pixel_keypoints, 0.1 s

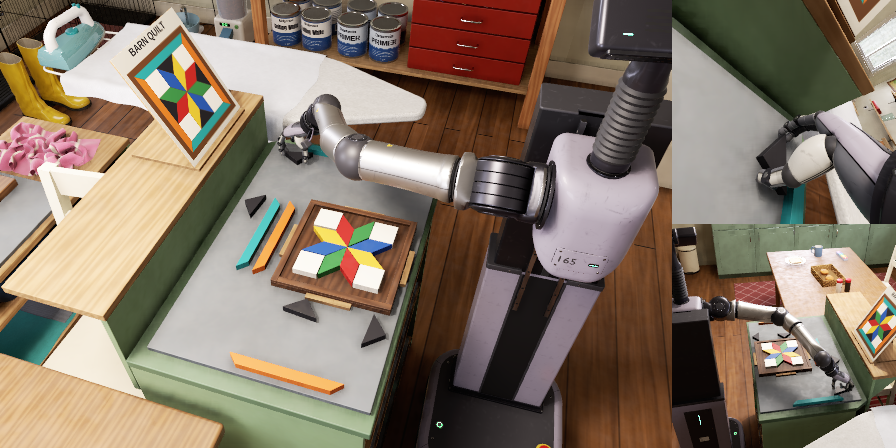R -110 -184 1531, 0 70 71, -83 -40 39, 54, tips 13 6 105, 20 73 105, 5 73 105, -8 34 56. Base. Camera 1846, 0 -70 -71

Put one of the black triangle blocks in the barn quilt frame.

R456340500466401502449390498t500507500i500494500m500494500r500500500 B500500500
